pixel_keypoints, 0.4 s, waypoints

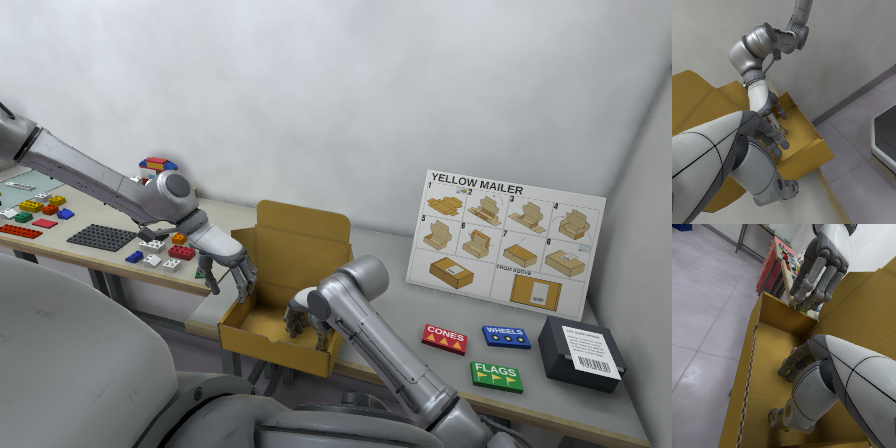R -62 239 812, -6 86 51, -77 -36 53, 48, tips 13 17 134, 25 82 135, 6 81 135, -12 84 132. L -230 143 814, -1 88 48, -97 -14 22, 47, tips 14 -23 134, 25 -89 137, 7 -84 137, -12 -79 132. Base. Camera 1437, 6 -86 -50

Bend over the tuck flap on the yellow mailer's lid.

R472611507484689505458662508t500502500i500505500m500502500r500500500 L371494493375575479407571479t499505500i500505498m500500498r500495500 B500500500
